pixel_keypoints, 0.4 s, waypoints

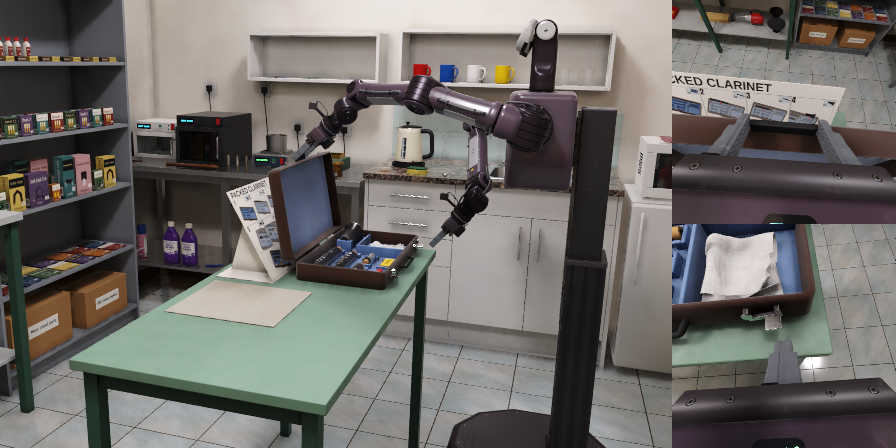R 335 66 2371, -62 69 37, 31 -21 93, 0. L -114 -226 2243, -69 62 38, 31 -22 93, 80. Base. Camera 650, 2 -97 -23

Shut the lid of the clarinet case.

R620491500 L496357496477392494467396498 B500500500
